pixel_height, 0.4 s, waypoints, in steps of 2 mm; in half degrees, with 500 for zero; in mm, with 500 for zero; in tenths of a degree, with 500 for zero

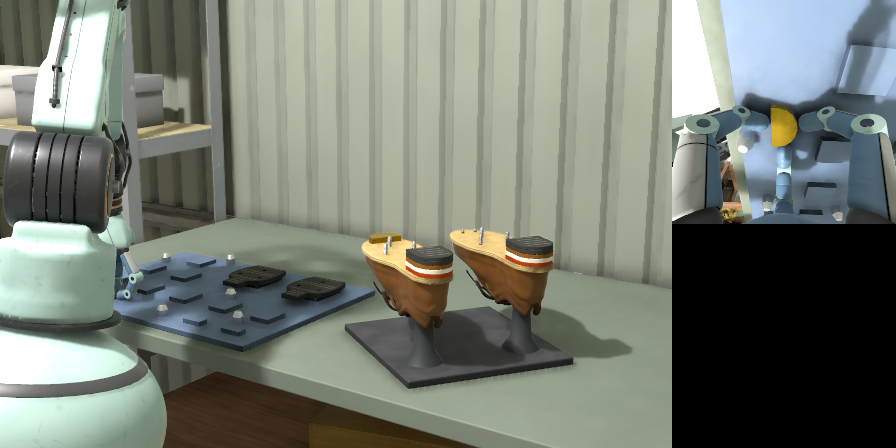R -395 506 1631, 0 100 1, 89 0 46, 37, tips 0 -27 133, 23 13 132, -23 14 132. Base. Camera 1295, 0 23 97, 100 1 0

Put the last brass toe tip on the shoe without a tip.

R110298394500500500491t500505500i496498500m504498500
